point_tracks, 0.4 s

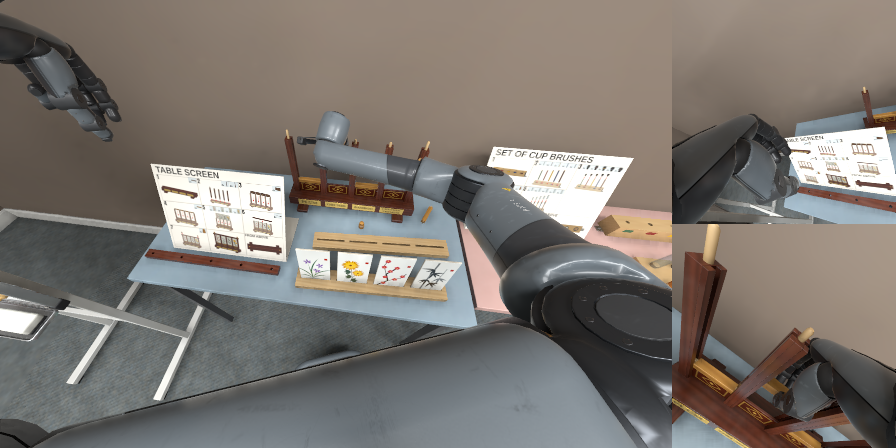R -7 -211 777, 1 57 82, 13 -82 56, 10, tips 16 35 123, 25 61 124, 6 61 124, -14 43 56. L -337 -148 323, 0 57 82, 45 73 -51, 30, tips 17 -24 124, 26 -70 125, 6 -70 125, -13 -40 67. Base. Head -12 55. Camera 723, 0 -57 -82
0: (332.2, 130.7, 0.678)
1: (332.4, 165.0, 0.768)
2: (333.5, 159.3, 0.785)
3: (0.016, 0.035, 0.123)
4: (0.025, 0.061, 0.124)
5: (0.006, 0.061, 0.124)
6: (-0.014, 0.043, 0.056)
10: (-0.6, 6.6, 0.225)
11: (100.0, 129.2, 0.310)
12: (102.8, 111.7, 0.336)
13: (0.017, -0.024, 0.124)
14: (0.026, -0.070, 0.125)
15: (0.006, -0.070, 0.125)
16: (-0.013, -0.040, 0.067)
base: (0.000, 0.000, 0.000)
head: (-0.208, 0.960)

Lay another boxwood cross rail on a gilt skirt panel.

0: (332.5, 150.7, 0.737)
1: (332.7, 179.4, 0.830)
2: (333.5, 175.6, 0.841)
3: (0.021, 0.066, 0.109)
4: (0.024, 0.043, 0.117)
5: (0.006, 0.044, 0.116)
6: (-0.013, 0.043, 0.056)
10: (-0.9, 6.7, 0.225)
11: (99.8, 129.3, 0.310)
12: (102.7, 111.7, 0.336)
13: (0.017, -0.023, 0.124)
